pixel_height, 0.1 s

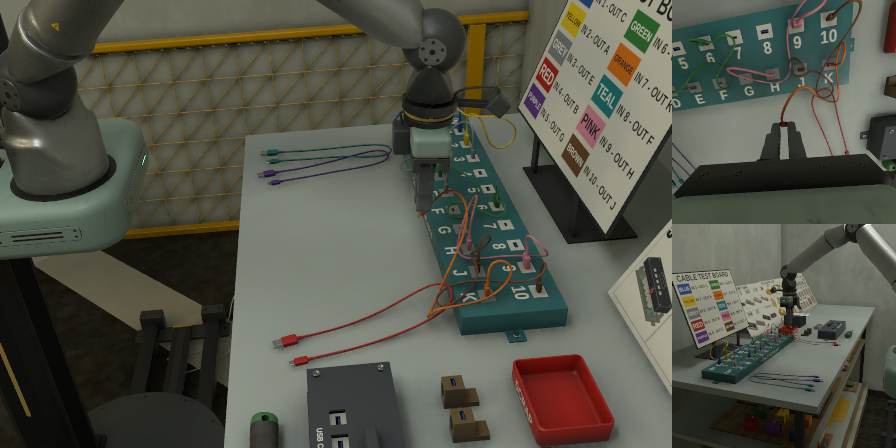R 92 524 840, -4 100 1, 0 1 -100, 10. Camera 656, -3 55 83, 100 5 0

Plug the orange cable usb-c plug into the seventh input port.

R462191127492492467495
